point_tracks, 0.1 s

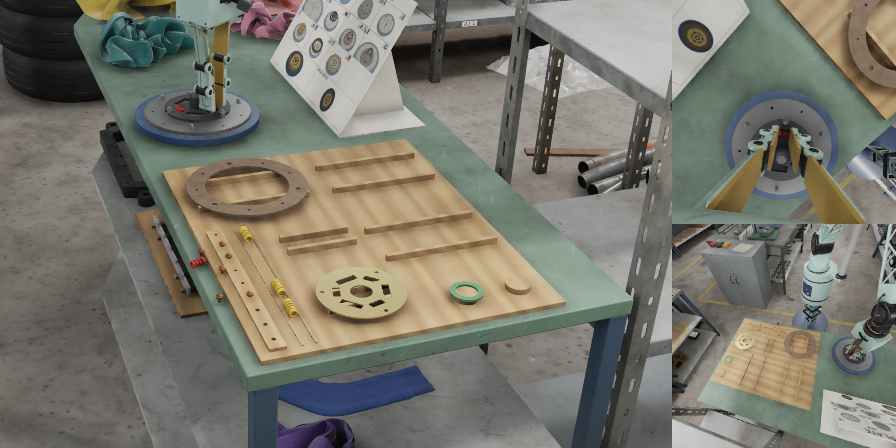R -244 -253 2134, -4 87 49, -52 40 -75, 22. Base. Camera 919, 4 -87 -50
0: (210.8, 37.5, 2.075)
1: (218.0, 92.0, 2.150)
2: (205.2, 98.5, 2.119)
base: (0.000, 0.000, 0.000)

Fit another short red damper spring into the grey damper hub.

0: (210.7, 40.7, 2.078)
1: (214.7, 96.7, 2.145)
2: (208.6, 99.9, 2.130)
